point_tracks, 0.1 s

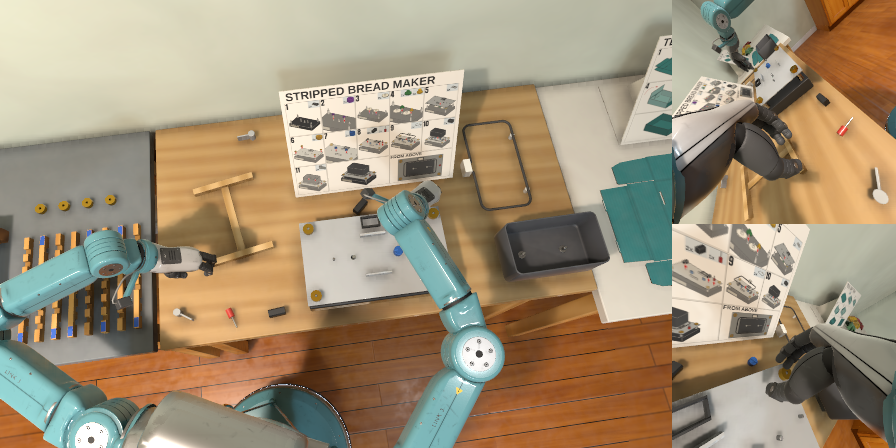R 188 -36 1125, 0 32 95, 73 -65 22, 34, tips 15 22 124, 24 71 125, 6 71 125. L -312 106 1074, 0 32 95, -97 24 -8, 35, tips 15 -22 124, 24 -72 125, 6 -72 125. Base. Camera 1195, 0 -32 -95
0: (425.3, 187.2, 1.011)
1: (408.1, 215.0, 1.119)
2: (424.2, 200.0, 1.131)
3: (0.015, 0.022, 0.124)
4: (0.024, 0.071, 0.125)
5: (0.006, 0.071, 0.125)
10: (176.8, 257.2, 0.961)
11: (181.5, 273.8, 1.072)
12: (206.0, 267.7, 1.077)
13: (0.015, -0.022, 0.124)
14: (0.024, -0.072, 0.125)
15: (0.006, -0.072, 0.125)
base: (0.000, 0.000, 0.000)

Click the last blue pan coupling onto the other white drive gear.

0: (432.1, 170.6, 1.040)
1: (415.8, 200.1, 1.147)
2: (429.2, 184.0, 1.161)
3: (0.015, 0.022, 0.125)
4: (0.024, 0.071, 0.126)
10: (176.8, 257.0, 0.961)
11: (181.5, 273.7, 1.073)
12: (206.0, 267.6, 1.077)
13: (0.016, -0.021, 0.124)
15: (0.007, -0.072, 0.125)
